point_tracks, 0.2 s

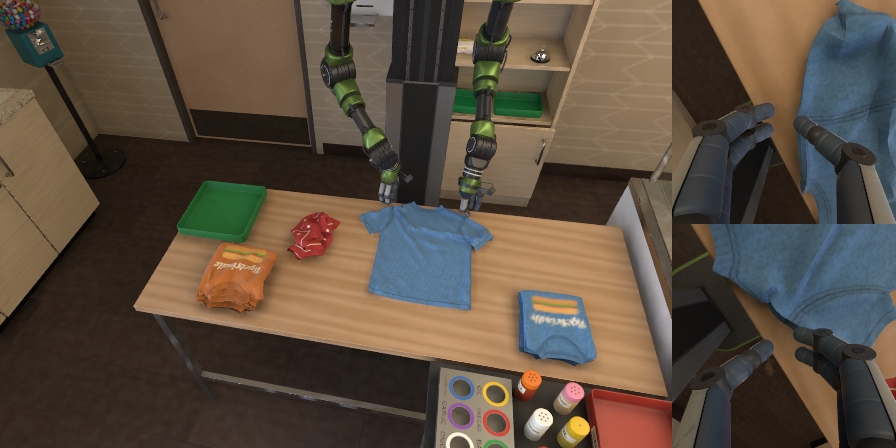R 196 -95 1648, 2 78 63, -55 54 -64, 20, tips 0 -19 145, 12 18 146, -12 18 146. L 476 -51 1585, 23 68 69, -66 63 -40, 19, tips 0 18 145, 12 -18 146, -12 -18 147. Base. Camera 1190, -6 -68 -73
0: (390.2, 169.2, 1.573)
1: (391.0, 194.4, 1.661)
2: (385.8, 199.8, 1.635)
3: (0.000, -0.019, 0.145)
4: (0.012, 0.018, 0.146)
5: (-0.012, 0.018, 0.146)
10: (469.2, 183.1, 1.501)
11: (466.9, 211.8, 1.577)
12: (472.9, 205.0, 1.592)
13: (0.000, 0.018, 0.145)
14: (0.012, -0.018, 0.146)
15: (-0.012, -0.018, 0.147)
base: (0.000, 0.000, 0.000)

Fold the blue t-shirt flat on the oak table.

0: (388.2, 167.9, 1.559)
1: (389.8, 192.8, 1.649)
2: (383.8, 198.2, 1.625)
4: (0.012, 0.017, 0.146)
10: (469.4, 181.7, 1.489)
11: (467.0, 210.8, 1.564)
12: (473.2, 204.0, 1.579)
13: (0.000, 0.018, 0.146)
14: (0.012, -0.017, 0.147)
15: (-0.012, -0.017, 0.147)
